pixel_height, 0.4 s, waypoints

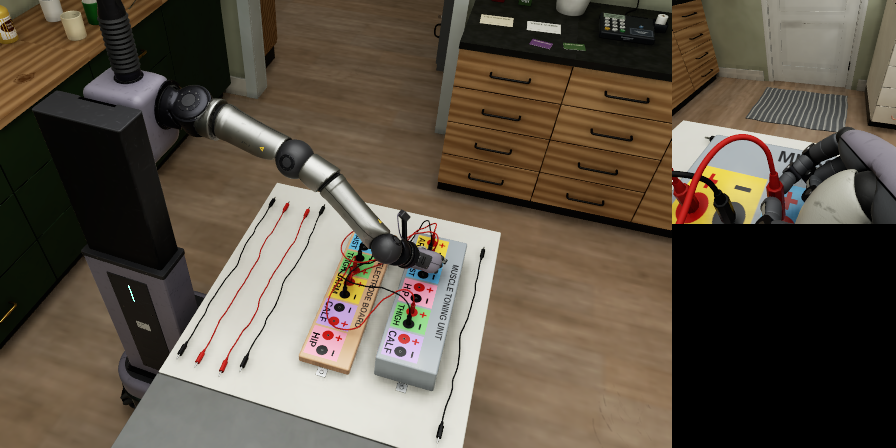R 249 1079 1003, 21 67 71, 90 15 -40, 2, tips 16 28 92, 15 47 93, 6 38 52, -9 37 47. Base. Camera 1185, 0 69 72, 100 -1 0

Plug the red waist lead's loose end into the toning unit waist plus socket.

R431255104499500502498t500513492i503488492m500500500r500500500 B500500500
